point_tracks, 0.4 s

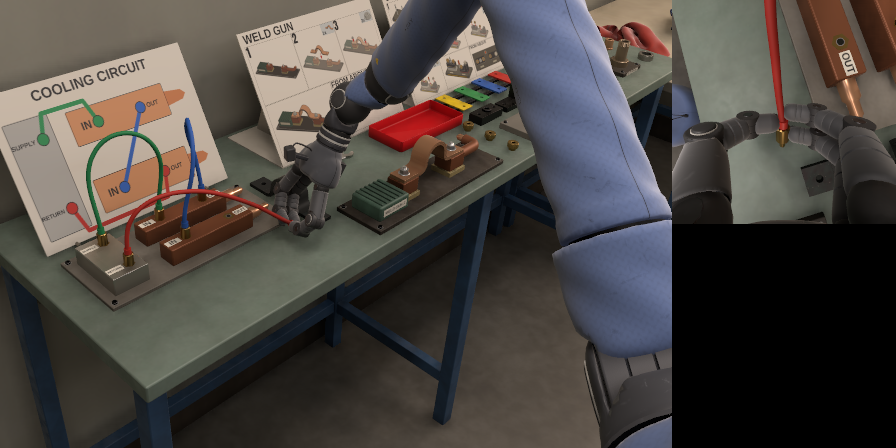R -88 6 1450, -44 85 29, -43 -48 76, 5, tips 0 -16 158, 15 8 159, -15 16 159. Base. Camera 856, 5 -83 -56
0: (315.7, 171.2, 1.414)
1: (291.1, 229.7, 1.440)
2: (286.0, 223.2, 1.459)
3: (0.000, -0.016, 0.158)
4: (0.015, 0.008, 0.159)
5: (-0.015, 0.016, 0.159)
base: (0.000, 0.000, 0.000)

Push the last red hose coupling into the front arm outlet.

0: (316.6, 150.6, 1.377)
1: (276.1, 200.5, 1.408)
2: (274.1, 194.4, 1.423)
3: (0.000, 0.000, 0.149)
4: (0.015, -0.003, 0.153)
5: (-0.015, 0.002, 0.152)
